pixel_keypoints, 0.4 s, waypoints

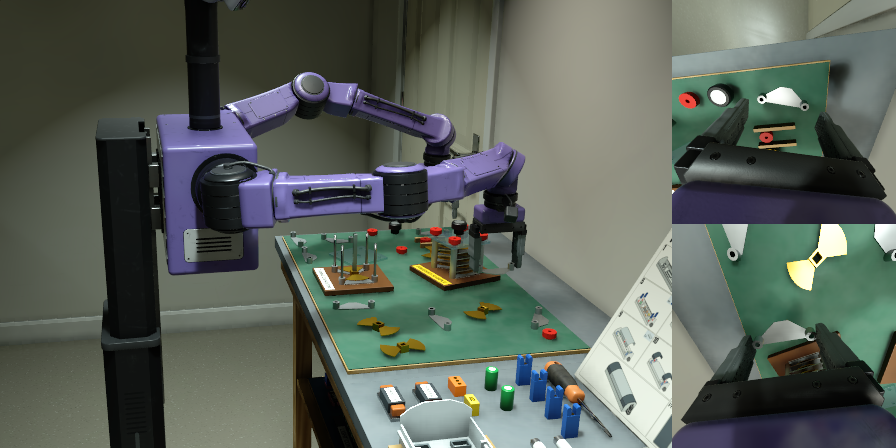R 333 80 1716, -1 95 30, -97 6 -23, 85. L 251 -30 2107, -2 95 30, 100 4 -7, 94. Base. Camera 673, 2 -95 -30

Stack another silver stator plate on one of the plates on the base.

R605419508623500507582503509 L599413500 B500500500
